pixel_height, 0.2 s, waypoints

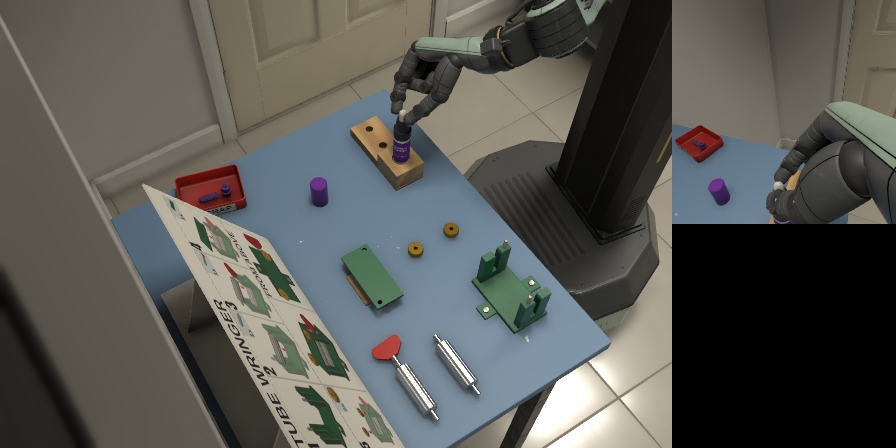R 76 879 803, -51 78 -37, -57 2 82, 2, tips 20 42 149, 22 72 151, 8 54 76, -13 51 67. Base. Camera 1036, -3 83 56, 100 4 0

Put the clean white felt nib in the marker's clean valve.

R405109158500500500505t501496500i500505500m500499501r500499501 B500500500
